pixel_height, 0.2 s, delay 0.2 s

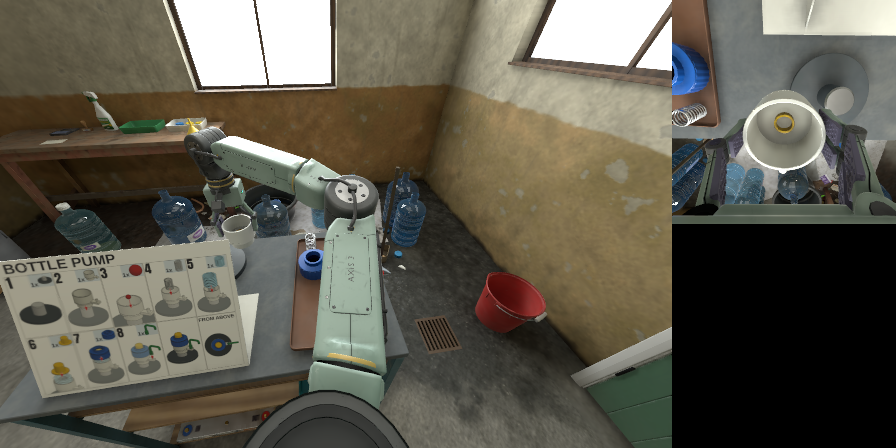R -290 439 502, 0 100 -1, -99 0 -15, 82. Base. Camera 589, 0 65 76, 100 0 0

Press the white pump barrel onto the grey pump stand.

R225225150501499500488 B500500500
